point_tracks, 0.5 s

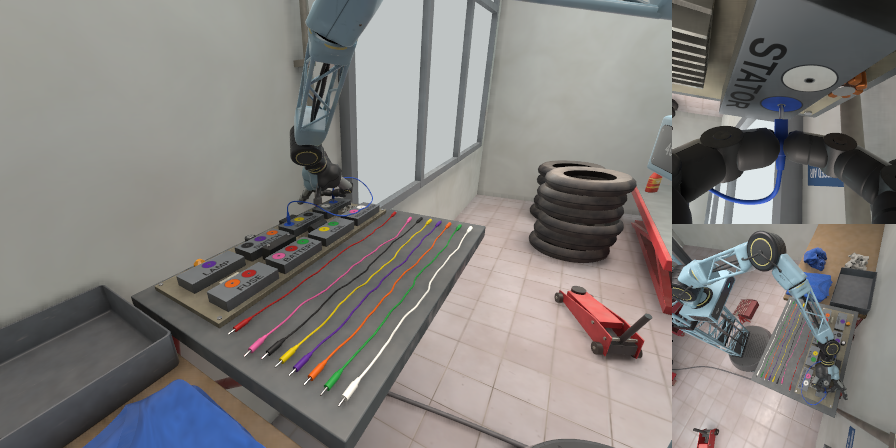R -12 -99 1045, 23 36 90, -96 -6 27, 2, tips 0 -15 158, 30 107 171, 0 10 161, -30 95 176. Base. Camera 378, -5 -92 -39
0: (321.7, 174.8, 0.937)
1: (334.6, 193.0, 1.042)
2: (328.3, 192.8, 1.048)
3: (0.000, -0.015, 0.158)
4: (0.030, 0.107, 0.171)
5: (0.000, 0.010, 0.161)
6: (-0.030, 0.095, 0.176)
base: (0.000, 0.000, 0.000)

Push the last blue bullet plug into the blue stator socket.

0: (321.0, 175.2, 0.931)
1: (333.8, 194.1, 1.036)
2: (327.9, 193.9, 1.041)
3: (0.000, -0.004, 0.151)
4: (0.030, 0.109, 0.170)
5: (0.000, -0.010, 0.148)
6: (-0.030, 0.094, 0.176)
